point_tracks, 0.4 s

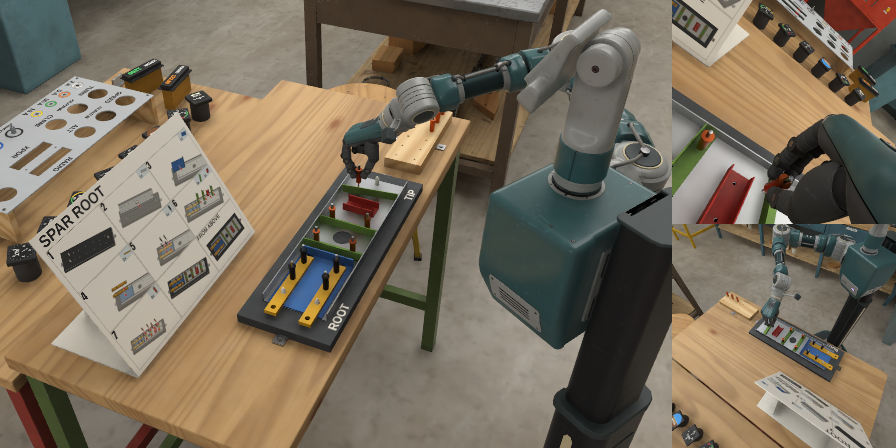R 49 -112 1549, -4 76 65, -91 -29 29, 5, tips 15 35 125, 24 55 126, 6 56 126, -10 41 61, -21 40 55. Base. Camera 1013, 0 -77 -64
0: (361.4, 123.0, 1.471)
1: (363.4, 172.2, 1.546)
2: (352.7, 169.1, 1.553)
3: (0.015, 0.035, 0.125)
4: (0.024, 0.055, 0.126)
5: (0.006, 0.056, 0.126)
6: (-0.010, 0.041, 0.061)
7: (-0.021, 0.040, 0.055)
base: (0.000, 0.000, 0.000)

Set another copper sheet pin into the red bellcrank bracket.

0: (354.7, 139.3, 1.472)
1: (355.5, 187.4, 1.547)
2: (346.9, 184.7, 1.553)
3: (0.015, 0.040, 0.123)
4: (0.024, 0.054, 0.124)
5: (0.006, 0.053, 0.125)
